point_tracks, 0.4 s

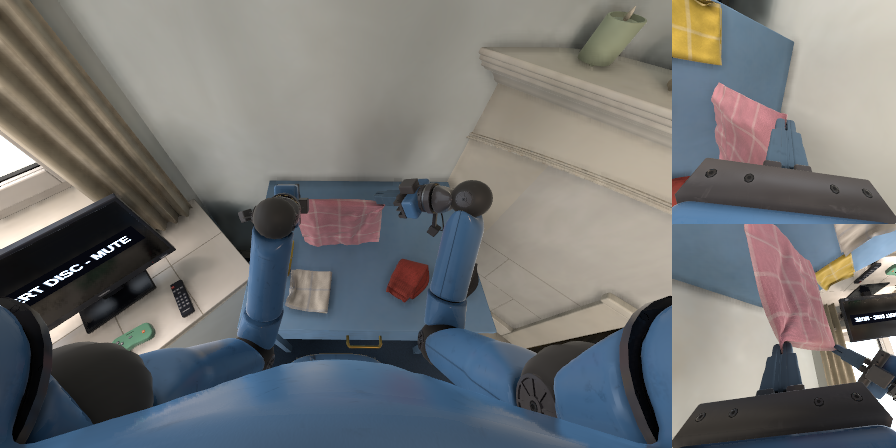R 120 -70 661, -68 -9 72, -57 68 -46, 2. L -109 -66 657, 0 -25 97, 0 -97 -25, 2. Base. Head 0 56. Camera 987, 0 -56 -83
0: (421.9, 197.3, 0.574)
1: (381.7, 194.2, 0.666)
2: (377.7, 199.3, 0.656)
10: (285.2, 206.6, 0.541)
11: (293.7, 194.2, 0.655)
12: (294.1, 202.3, 0.660)
base: (0.000, 0.000, 0.000)
head: (0.000, 0.981)

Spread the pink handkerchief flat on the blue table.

0: (424.8, 211.2, 0.558)
1: (384.0, 206.9, 0.652)
2: (380.1, 211.8, 0.643)
10: (282.0, 218.4, 0.526)
11: (291.5, 206.2, 0.642)
12: (291.8, 213.8, 0.646)
